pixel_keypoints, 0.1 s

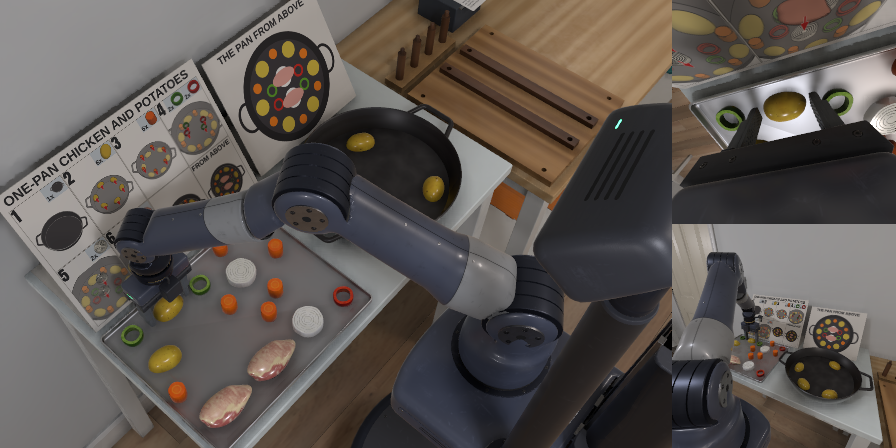R -304 144 1338, -2 56 83, 64 -63 44, 70. Base. Camera 2072, 1 -56 -83

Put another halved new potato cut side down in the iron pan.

R320567500314642501348595499 B500500500
